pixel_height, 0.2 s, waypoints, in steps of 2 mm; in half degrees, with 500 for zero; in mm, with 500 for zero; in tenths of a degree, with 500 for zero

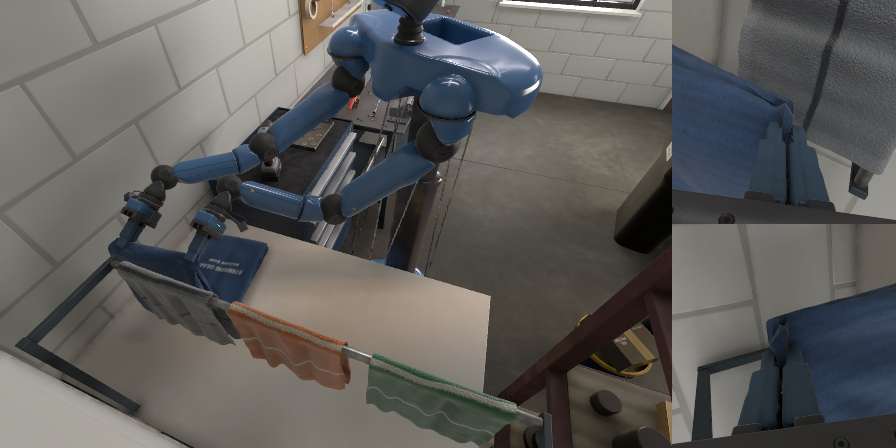R -614 713 590, -38 39 -84, 9 92 38, 7. L -405 713 539, -38 39 -84, -9 -92 -38, 6. Base. Camera 1902, -1 74 68, 100 2 0

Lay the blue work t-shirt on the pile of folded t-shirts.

R131244579500500500497 L197257579500501500498 B500500500
